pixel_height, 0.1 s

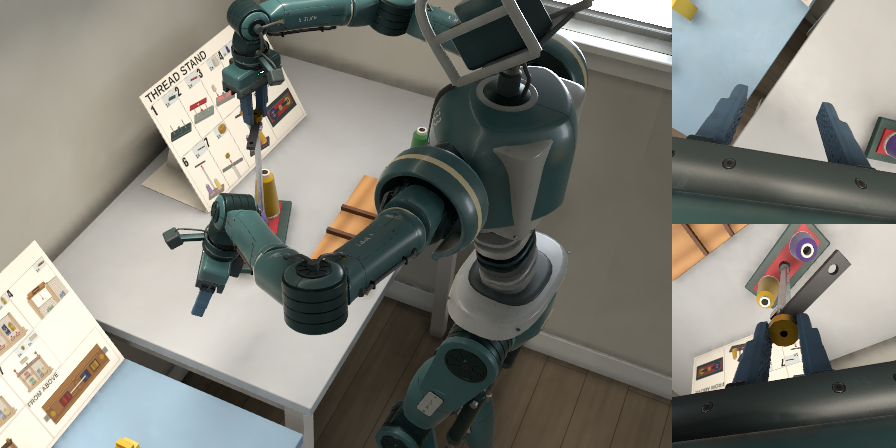R -147 1068 1425, 0 100 1, -66 1 -75, 25. L -225 1201 1083, -34 94 2, 4 0 100, 67. Base. Camera 1404, 1 69 72, 100 -1 0

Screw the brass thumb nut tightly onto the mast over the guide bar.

R254114333500500500475 L201292203
